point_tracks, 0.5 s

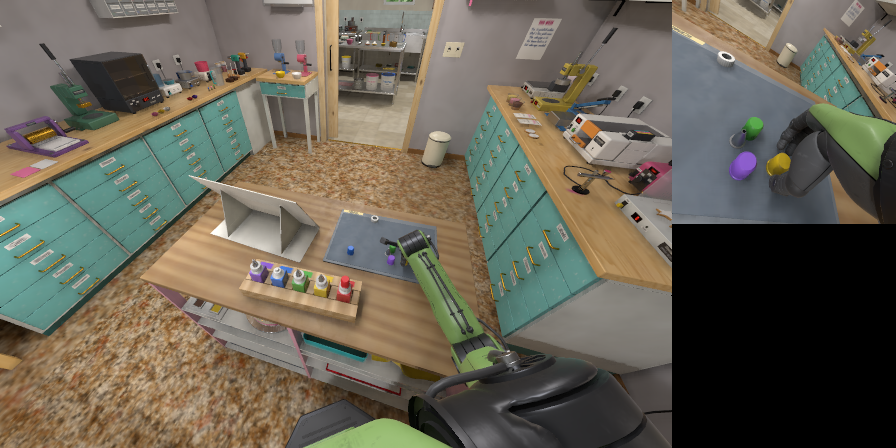R 253 124 816, 0 70 71, 53 -61 59, 36, tips 15 21 124, 24 72 125, 7 72 125, -10 40 66. Base. Head -17 46. Camera 709, 0 -70 -72
0: (412.7, 235.4, 0.730)
1: (401.9, 262.6, 0.799)
2: (407.2, 251.9, 0.832)
3: (0.015, 0.021, 0.124)
4: (0.024, 0.072, 0.125)
5: (0.007, 0.072, 0.125)
6: (-0.010, 0.040, 0.066)
base: (0.000, 0.000, 0.000)
head: (-0.301, 0.801)

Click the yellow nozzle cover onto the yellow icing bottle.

0: (412.5, 236.0, 0.732)
1: (402.2, 262.1, 0.804)
2: (406.6, 253.2, 0.832)
3: (0.015, 0.026, 0.124)
4: (0.024, 0.067, 0.125)
5: (0.007, 0.068, 0.125)
